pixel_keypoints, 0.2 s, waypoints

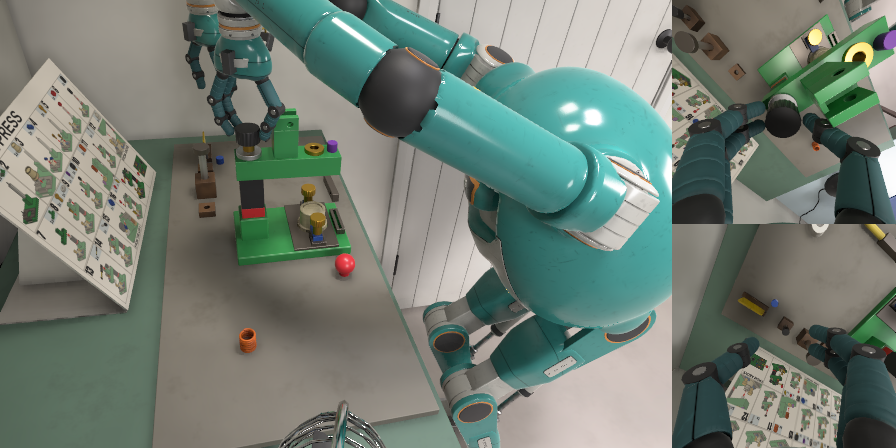R -253 -280 994, -5 79 61, 76 42 -49, 55, tips 0 -37 145, 12 35 147, -12 36 146. L -140 -155 780, -4 79 62, 90 29 -32, 41, tips 0 30 145, 12 -28 146, -12 -29 147. Base. Camera 599, 5 -79 -61

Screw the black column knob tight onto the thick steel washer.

R369204500364286501389303498t500500500i500499500m500500500 L406244500429362499395348501t500501501i500500500m500500500 B500500500
